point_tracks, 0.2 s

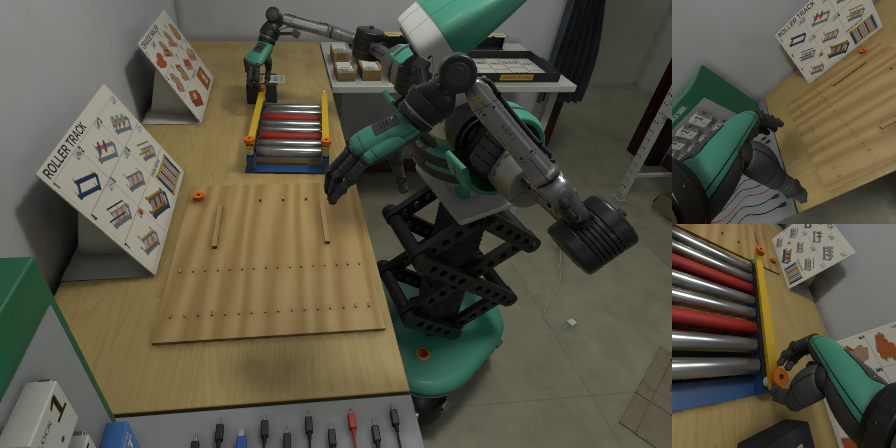R -256 -479 1561, -5 78 62, -52 51 -69, 31, tips 16 24 124, 24 70 125, 6 71 125, -10 40 66, -22 39 59. L 52 -58 736, -4 79 62, 99 -4 11, 96, tips 15 12 123, 21 -106 124, 4 -106 125, -13 -107 122, -28 -104 102. Base. Camera 710, 4 -78 -62
0: (258.8, 48.4, 1.486)
1: (265.4, 81.8, 1.578)
2: (256.0, 86.3, 1.543)
3: (0.016, 0.024, 0.124)
4: (0.024, 0.070, 0.125)
5: (0.006, 0.071, 0.125)
6: (-0.010, 0.040, 0.066)
7: (-0.022, 0.039, 0.059)
10: (373.4, 118.7, 0.662)
11: (401.6, 186.2, 0.742)
12: (331.3, 188.4, 0.729)
13: (0.015, 0.012, 0.123)
14: (0.021, -0.106, 0.124)
15: (0.004, -0.106, 0.125)
16: (-0.013, -0.107, 0.122)
17: (-0.028, -0.104, 0.102)
base: (0.000, 0.000, 0.000)

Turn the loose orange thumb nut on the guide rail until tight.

0: (259.0, 47.5, 1.485)
1: (265.6, 80.7, 1.579)
2: (256.1, 85.7, 1.540)
3: (0.015, 0.022, 0.124)
4: (0.024, 0.072, 0.125)
5: (0.006, 0.072, 0.125)
6: (-0.010, 0.041, 0.066)
7: (-0.021, 0.038, 0.060)
10: (373.5, 118.7, 0.662)
11: (401.7, 186.2, 0.742)
12: (331.3, 188.4, 0.729)
